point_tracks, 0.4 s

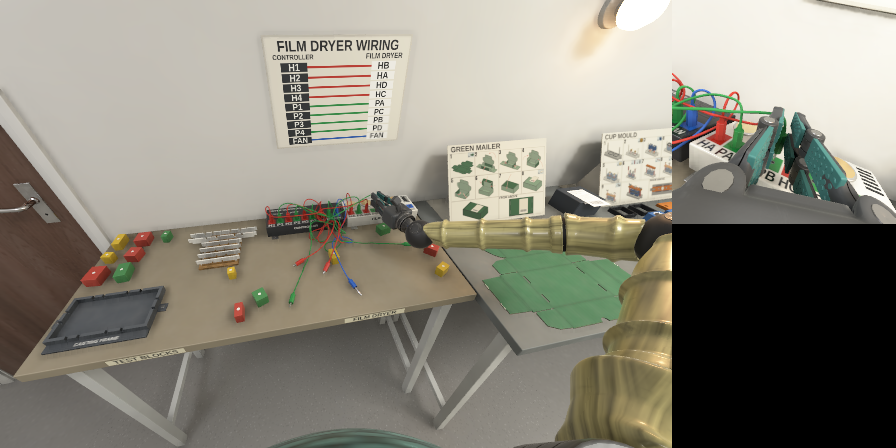R 153 -90 941, -45 -52 73, 90 -27 35, 13. Base. Head -17 38. Camera 609, 0 -79 -61
0: (396.4, 215.0, 0.854)
1: (372.5, 199.8, 0.935)
2: (379.9, 197.8, 0.947)
base: (0.000, 0.000, 0.000)
head: (-0.294, 0.662)

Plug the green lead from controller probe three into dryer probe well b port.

0: (395.6, 218.1, 0.862)
1: (373.5, 202.3, 0.945)
2: (378.0, 201.0, 0.952)
